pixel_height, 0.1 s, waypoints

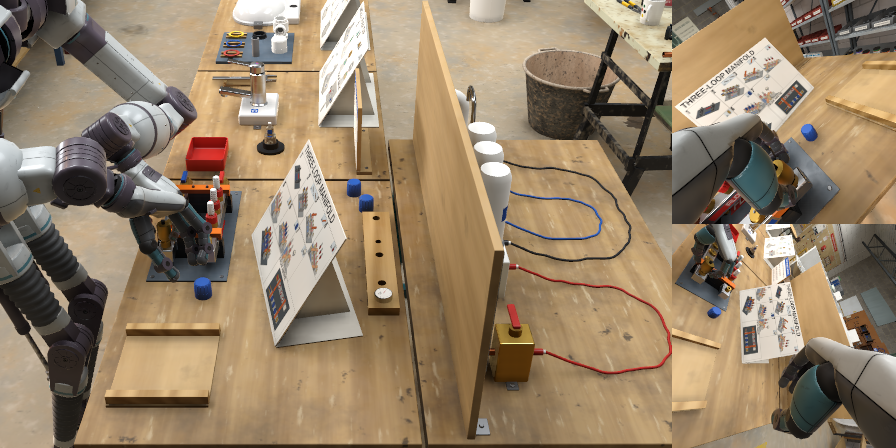R -259 849 1127, 38 88 -29, 56 3 83, 36, tips 21 30 153, 30 86 155, 5 87 155. L -396 1075 1552, 0 100 0, -97 0 23, 36, tips 22 -30 153, 30 -86 154, 6 -85 155. Base. Camera 1185, 0 56 83, 100 -1 0

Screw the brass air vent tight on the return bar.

R182262336500500500499t500500500m500499500 L162229110500500500496t499498500i500503500m500504500 B501500500
